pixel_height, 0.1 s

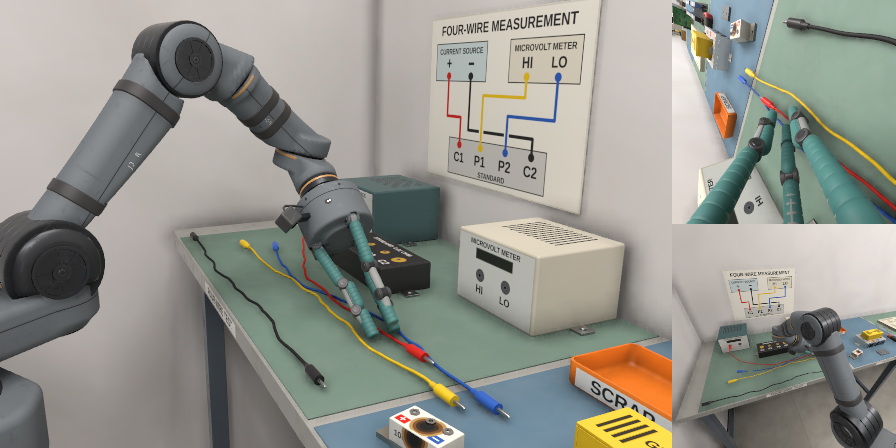R 61 311 727, 38 66 -65, -91 38 -15, 22. Base. Camera 333, 0 24 97, 100 0 0

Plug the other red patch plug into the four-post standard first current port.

R386321022500500498500
